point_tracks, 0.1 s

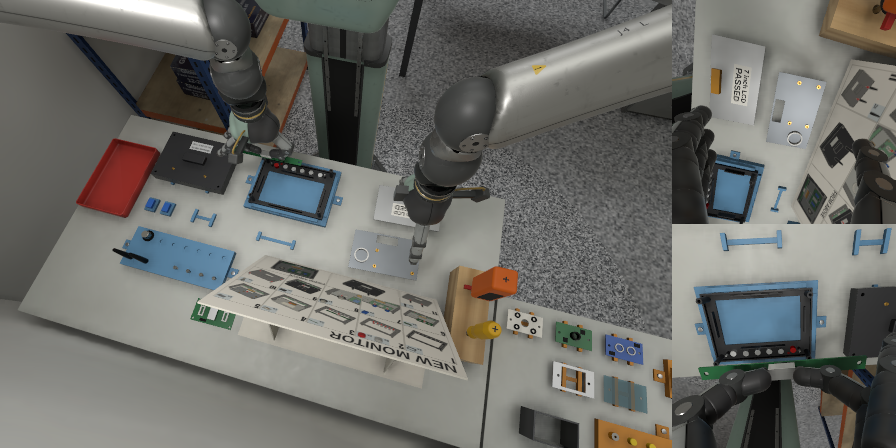R -154 -153 721, -2 33 94, -97 -23 6, 18, tips 0 -20 129, 23 94 137, 0 15 130, -23 94 137. L 152 -8 642, 3 34 94, -7 94 -34, 126, tips 0 76 145, 23 -74 147, 0 -74 147, -23 -74 147. Base. Camera 789, -2 -35 -94
0: (252.4, 118.2, 0.608)
1: (272.8, 154.7, 0.720)
2: (256.2, 151.0, 0.722)
3: (0.000, -0.020, 0.129)
4: (0.023, 0.094, 0.137)
5: (0.000, 0.015, 0.130)
6: (-0.023, 0.094, 0.137)
10: (427.7, 192.9, 0.530)
11: (413.5, 255.7, 0.618)
12: (413.1, 185.2, 0.667)
13: (0.000, 0.076, 0.145)
14: (0.023, -0.074, 0.147)
15: (0.000, -0.074, 0.147)
16: (-0.023, -0.074, 0.147)
base: (0.000, 0.000, 0.000)

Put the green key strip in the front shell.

0: (273.5, 108.9, 0.627)
1: (287.6, 144.8, 0.740)
2: (277.7, 142.6, 0.742)
3: (0.000, -0.017, 0.128)
4: (0.023, 0.096, 0.135)
5: (0.000, 0.011, 0.128)
10: (428.2, 192.9, 0.530)
11: (413.8, 255.8, 0.618)
12: (413.4, 185.4, 0.667)
